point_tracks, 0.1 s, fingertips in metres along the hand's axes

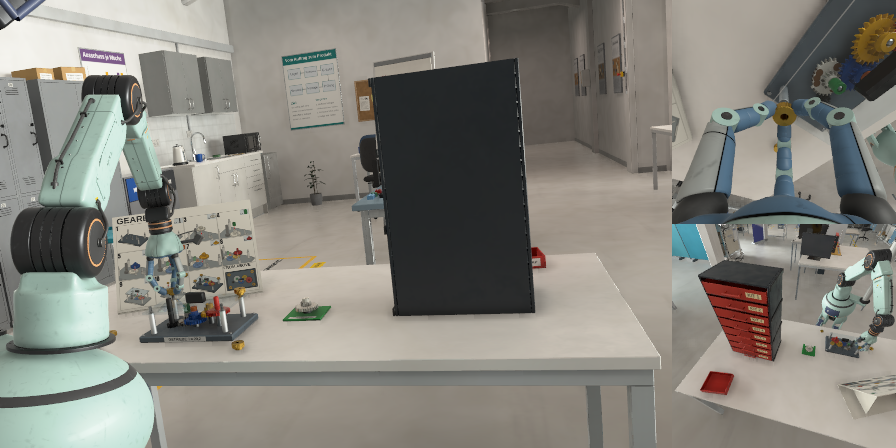R -428 168 1617, 13 98 15, -12 17 -98, 21, tips 0 -18 146, 17 9 146, -15 9 146. Base. Camera 472, -12 -98 -16
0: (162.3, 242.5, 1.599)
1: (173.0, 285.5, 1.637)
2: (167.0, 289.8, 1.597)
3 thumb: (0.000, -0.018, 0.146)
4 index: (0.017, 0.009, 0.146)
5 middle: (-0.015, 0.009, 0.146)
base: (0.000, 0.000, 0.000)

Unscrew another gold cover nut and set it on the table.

0: (162.3, 242.4, 1.598)
1: (172.0, 286.1, 1.630)
2: (168.2, 288.8, 1.604)
3 thumb: (0.000, -0.010, 0.142)
4 index: (0.007, 0.003, 0.141)
5 middle: (-0.007, 0.004, 0.142)
